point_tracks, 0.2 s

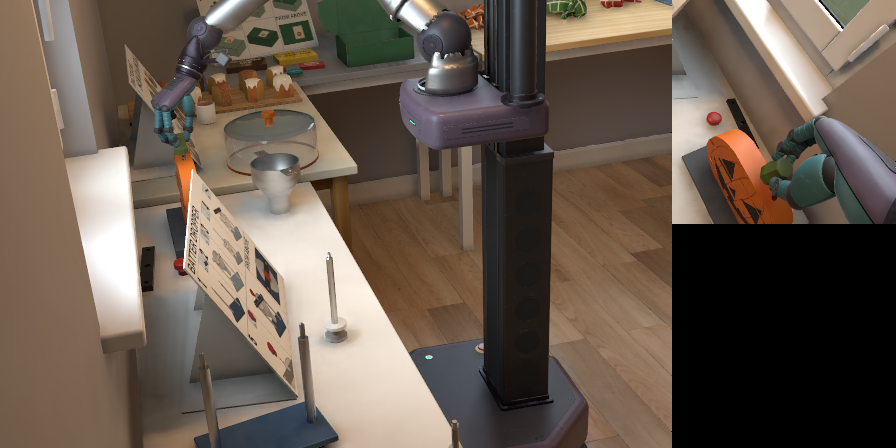R -345 -189 2069, 8 91 41, -73 33 -60, 18, tips 14 30 124, 25 62 126, 6 63 125, -10 43 56, -22 42 51. Base. Camera 1668, -8 -90 -42
0: (170.4, 84.4, 2.020)
1: (185.4, 135.0, 2.080)
2: (171.3, 139.7, 2.057)
3: (0.014, 0.030, 0.124)
4: (0.025, 0.062, 0.126)
5: (0.006, 0.063, 0.125)
6: (-0.010, 0.043, 0.056)
7: (-0.022, 0.042, 0.051)
base: (0.000, 0.000, 0.000)

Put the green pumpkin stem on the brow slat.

0: (172.5, 86.8, 2.023)
1: (184.9, 138.3, 2.077)
2: (176.4, 141.1, 2.064)
3: (0.017, 0.051, 0.117)
4: (0.022, 0.049, 0.122)
5: (0.006, 0.054, 0.121)
6: (-0.011, 0.042, 0.056)
7: (-0.021, 0.041, 0.051)
